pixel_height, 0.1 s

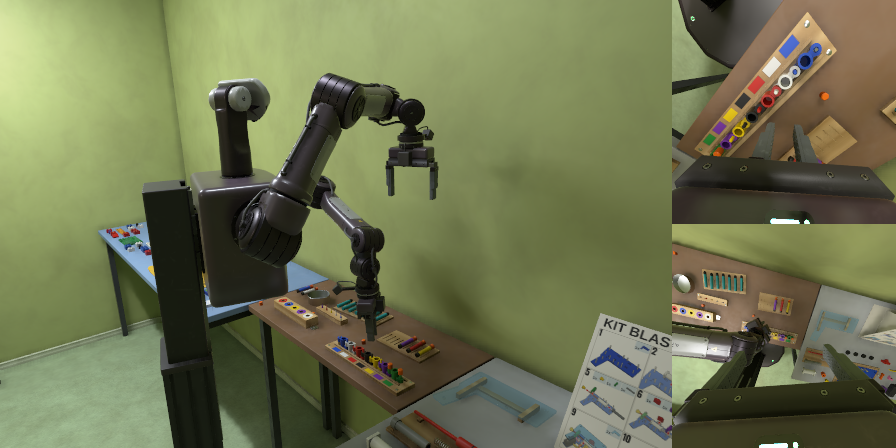R 187 254 1239, 0 100 0, 82 0 -58, 110. L 70 669 1257, 6 100 -2, 26 0 97, 26. Base. Camera 741, -1 26 97, 100 5 0

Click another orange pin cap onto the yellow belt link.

R411192487 L365326071501499504500 B500500500
